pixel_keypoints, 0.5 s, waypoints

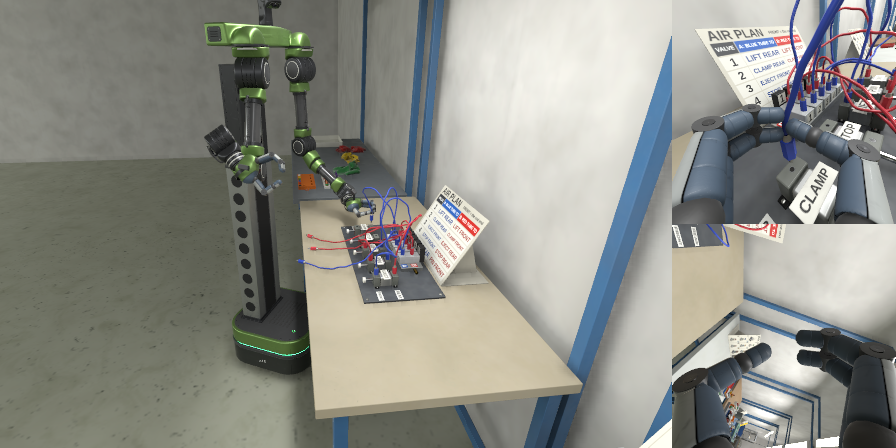R -164 -148 1187, 97 22 -9, 21 -98 -3, 24, tips 0 -21 130, 12 20 130, -12 20 131. L 175 -58 1806, 76 31 -57, -64 52 -56, 1, tips 0 10 129, 12 -8 130, -12 -7 131. Base. Camera 804, 0 -91 -40

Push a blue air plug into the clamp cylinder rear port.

R410416500445440500448416500t500500499i500500500m500500500 L516470501534481502536479499t500493496i500505497m500505497 B500500500
